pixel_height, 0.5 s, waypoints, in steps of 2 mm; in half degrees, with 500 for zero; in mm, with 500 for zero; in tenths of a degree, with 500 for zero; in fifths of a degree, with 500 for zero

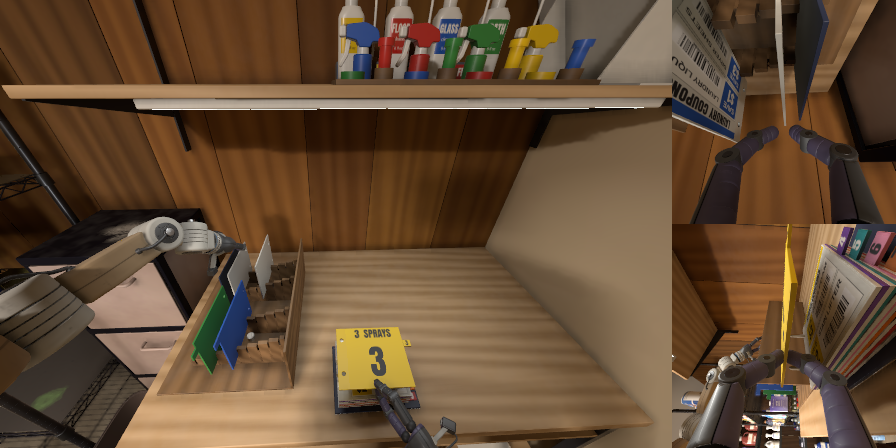R 97 582 231, -52 0 86, 0 100 0, 0, tips 0 -6 145, 0 8 146. L -340 467 589, -3 69 72, -100 0 -4, 11, tips 0 14 146, 0 -14 147. Base. Head -2 32. Camera 1503, 0 53 85, 100 0 0

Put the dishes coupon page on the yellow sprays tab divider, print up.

R377390452482499498500t500526483i500462472 L235257499499500500499t500500500 B500500500 E501500
